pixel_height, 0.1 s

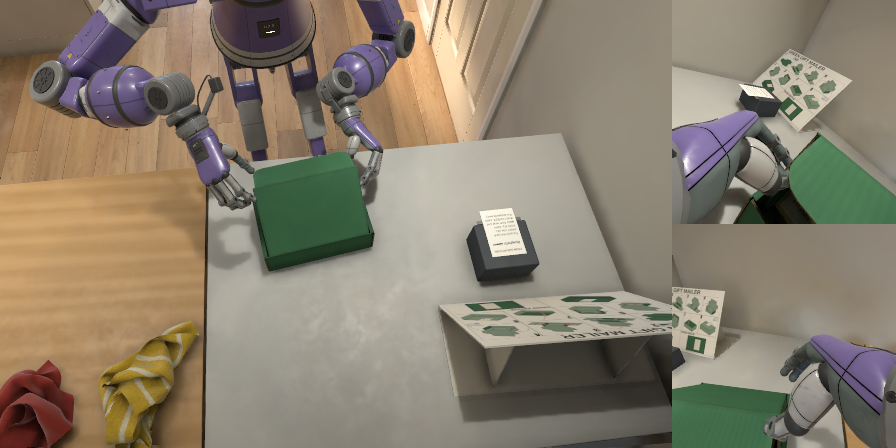R -180 816 509, 55 84 -2, 10 -9 -99, 60, tips 15 9 125, 21 84 125, 4 84 125, -13 85 121. L 42 919 582, -25 50 -83, -96 0 29, 3, tips 16 -37 125, 21 -56 126, 4 -53 125, -12 -51 121. Base. Camera 1030, -1 89 46, 100 1 0

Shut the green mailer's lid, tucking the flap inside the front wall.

R261176222494495516501t500500500r500500500 L356179110500501500497t501492498i499510496m500502499r501501499 B500500500
